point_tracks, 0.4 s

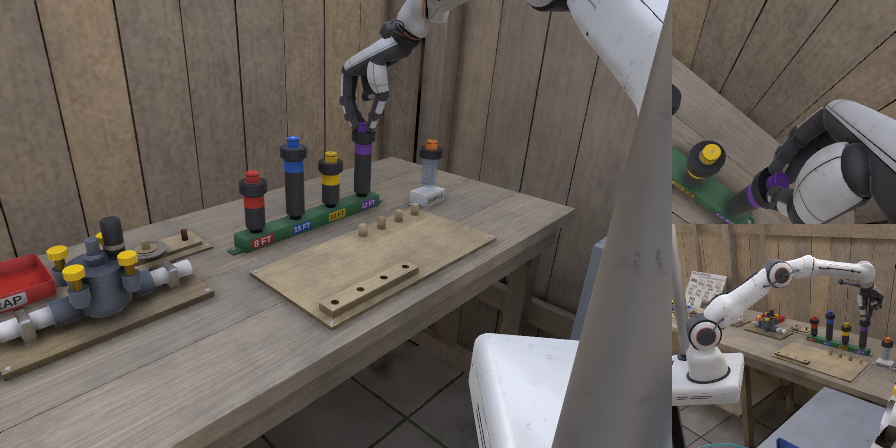R 63 -228 1071, -1 89 45, -73 -31 60, 13, tips 21 48 176, 33 82 177, 8 83 177, -14 61 79, -31 59 72. Base. Camera 1218, 1 -91 -41
0: (365.3, 64.8, 1.018)
1: (368.8, 122.2, 1.061)
2: (357.3, 119.4, 1.081)
3: (0.021, 0.048, 0.176)
4: (0.033, 0.082, 0.177)
5: (0.008, 0.083, 0.177)
6: (-0.014, 0.061, 0.079)
7: (-0.031, 0.059, 0.072)
base: (0.000, 0.000, 0.000)

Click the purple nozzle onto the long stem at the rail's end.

0: (364.3, 63.5, 1.008)
1: (366.5, 120.1, 1.062)
2: (359.4, 118.1, 1.074)
3: (0.026, 0.091, 0.156)
4: (0.029, 0.061, 0.169)
5: (0.007, 0.062, 0.166)
6: (-0.015, 0.061, 0.079)
7: (-0.030, 0.059, 0.073)
